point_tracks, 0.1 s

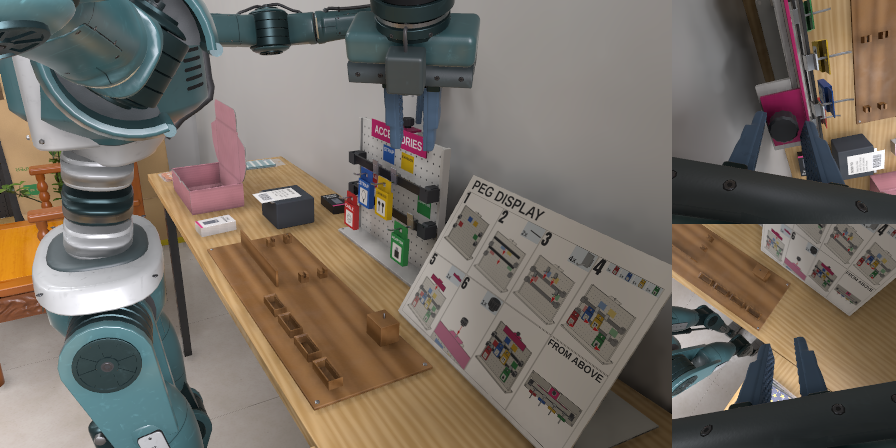R 79 -91 553, 11 68 72, 96 12 -25, 22. L 158 -233 1191, -1 93 38, -100 0 -2, 36. Base. Camera 574, 0 -92 -39
0: (411.3, 22.8, 0.466)
1: (391.7, 132.7, 0.559)
2: (432.8, 135.8, 0.548)
10: (410.3, 60.4, 1.146)
11: (394.1, 116.9, 1.191)
12: (419.6, 117.1, 1.192)
base: (0.000, 0.000, 0.000)

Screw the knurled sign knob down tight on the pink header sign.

0: (411.3, 23.1, 0.466)
1: (391.7, 132.9, 0.559)
2: (432.8, 136.0, 0.548)
10: (410.1, 60.2, 1.146)
11: (396.3, 118.0, 1.178)
12: (417.1, 115.8, 1.204)
